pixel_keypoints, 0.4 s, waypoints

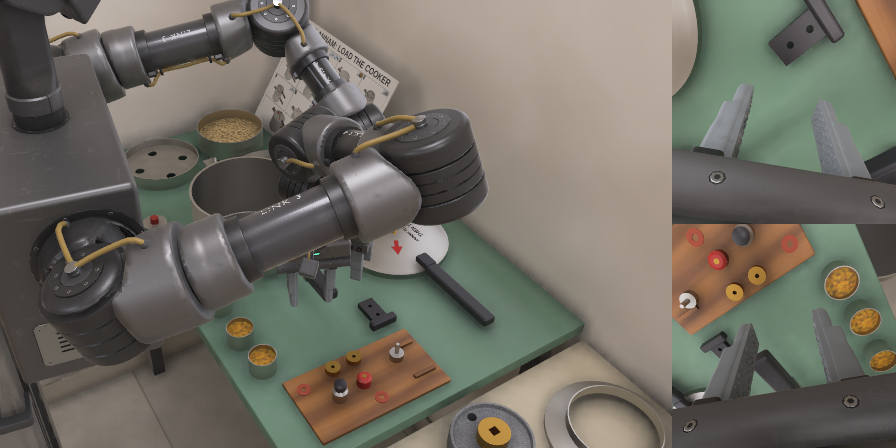R -40 112 1129, -3 78 63, -98 10 -18, 44. L 47 73 1321, -4 78 62, -34 58 -75, 48. Base. Camera 988, 3 -78 -62

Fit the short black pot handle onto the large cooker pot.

R475516501494601500454608500 L544523509526607516552587501 B500500500
